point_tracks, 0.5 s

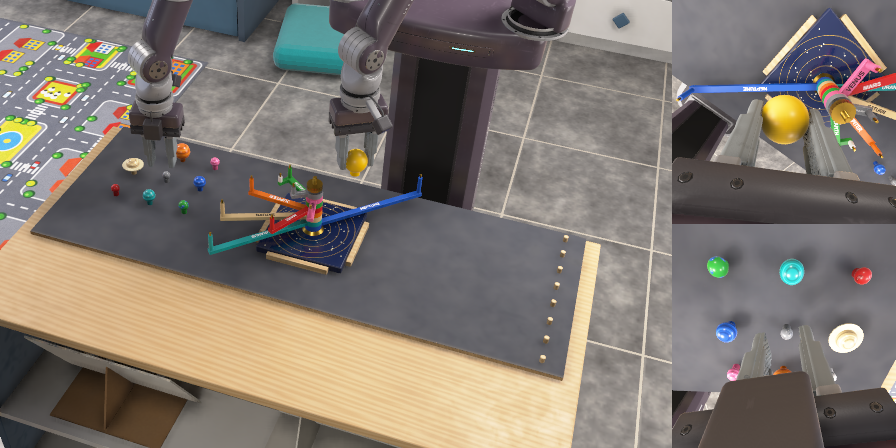R -347 -130 1734, -4 74 67, -100 -8 3, 31. L 35 -120 1592, -4 75 66, -97 14 -21, 41. Base. Camera 1156, 5 -74 -67
0: (154.8, 107.5, 1.654)
1: (173.5, 158.6, 1.733)
2: (148.2, 156.7, 1.735)
10: (358.1, 102.4, 1.513)
11: (338.2, 159.7, 1.585)
12: (370.4, 155.7, 1.598)
base: (0.000, 0.000, 0.000)

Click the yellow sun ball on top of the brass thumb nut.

0: (154.9, 107.5, 1.654)
1: (173.5, 158.6, 1.733)
2: (148.3, 156.7, 1.735)
10: (327.9, 87.5, 1.516)
11: (311.4, 144.8, 1.590)
12: (338.7, 141.7, 1.601)
